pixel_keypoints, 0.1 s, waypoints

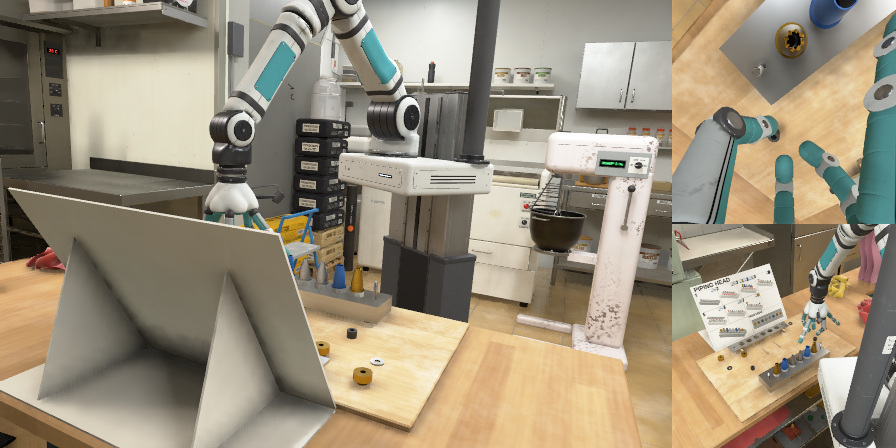R -216 61 973, -5 98 19, -49 14 -86, 30, tips 0 -23 147, 110 -36 132, 14 18 146, -13 19 146, -110 -35 132. Base. Camera 361, 6 -98 -19

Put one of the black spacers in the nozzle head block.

R378481503387561506368570499t500500500i502499497m501500500r500501500l497499497 B501500500
